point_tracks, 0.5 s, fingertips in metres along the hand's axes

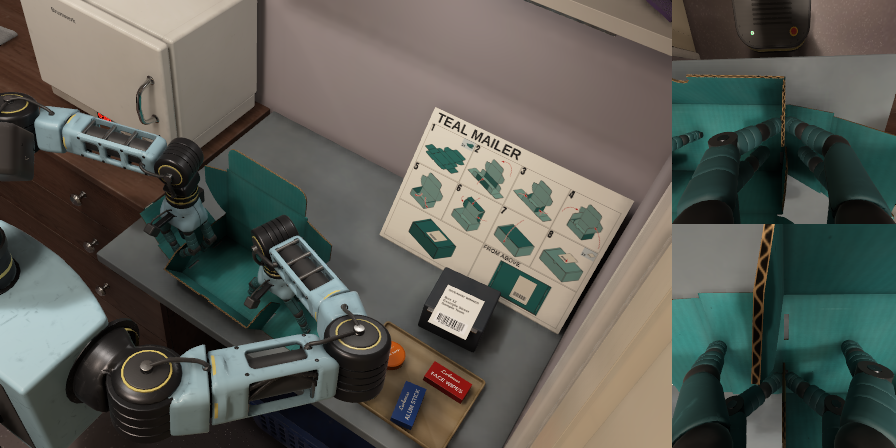R -101 153 1364, 0 57 82, -80 -49 35, 112, tips 19 -68 131, 19 67 130, -19 7 126, -19 -7 127. L -293 41 1371, -10 67 74, -80 -49 34, 0, tips 19 6 131, 19 -8 127, -19 -24 131, -19 24 131. Base. Camera 1139, 9 -67 -74
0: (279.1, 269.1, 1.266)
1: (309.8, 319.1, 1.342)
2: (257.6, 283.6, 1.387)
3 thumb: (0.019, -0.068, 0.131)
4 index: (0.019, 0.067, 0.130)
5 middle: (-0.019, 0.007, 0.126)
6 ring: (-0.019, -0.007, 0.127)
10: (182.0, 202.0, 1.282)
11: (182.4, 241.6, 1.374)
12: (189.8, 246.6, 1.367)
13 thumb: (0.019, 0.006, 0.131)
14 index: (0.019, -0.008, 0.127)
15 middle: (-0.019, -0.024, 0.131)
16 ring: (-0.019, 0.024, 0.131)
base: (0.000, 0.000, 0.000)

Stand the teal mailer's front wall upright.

0: (284.5, 264.9, 1.271)
1: (310.2, 318.9, 1.341)
2: (259.2, 284.5, 1.385)
3 thumb: (0.019, -0.062, 0.134)
4 index: (0.019, 0.065, 0.131)
5 middle: (-0.019, -0.004, 0.121)
6 ring: (-0.019, 0.004, 0.121)
10: (199.6, 196.2, 1.321)
11: (199.0, 235.0, 1.413)
12: (206.3, 239.9, 1.406)
13 thumb: (0.018, -0.004, 0.126)
14 index: (0.019, 0.004, 0.121)
